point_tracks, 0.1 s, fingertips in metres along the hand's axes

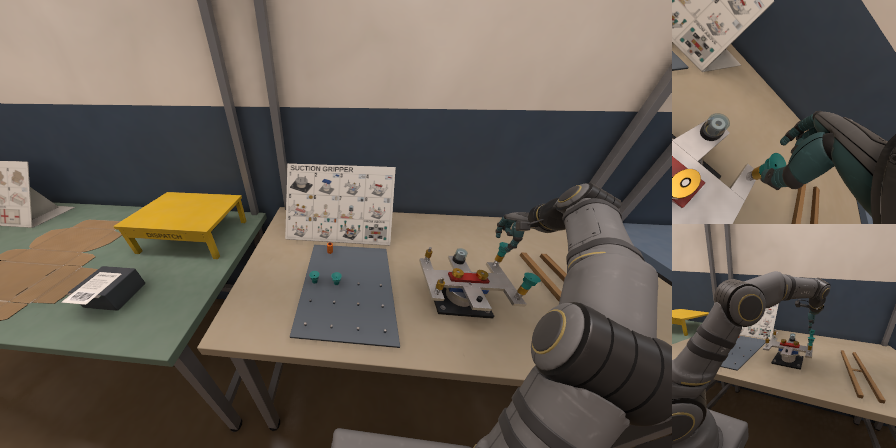R 460 47 615, 0 79 62, 9 -62 78, 26, tips 13 12 105, 13 66 105, 5 36 63. Base. Camera 563, 0 -82 -57
0: (525.8, 203.2, 0.541)
1: (507.1, 245.8, 0.597)
2: (498.7, 234.5, 0.633)
3 thumb: (0.013, 0.012, 0.105)
4 index: (0.013, 0.066, 0.105)
5 middle: (0.005, 0.036, 0.063)
base: (0.000, 0.000, 0.000)

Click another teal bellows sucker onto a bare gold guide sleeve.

0: (500.3, 199.6, 0.537)
1: (484.2, 243.1, 0.592)
2: (476.8, 231.9, 0.629)
3 thumb: (0.013, 0.012, 0.104)
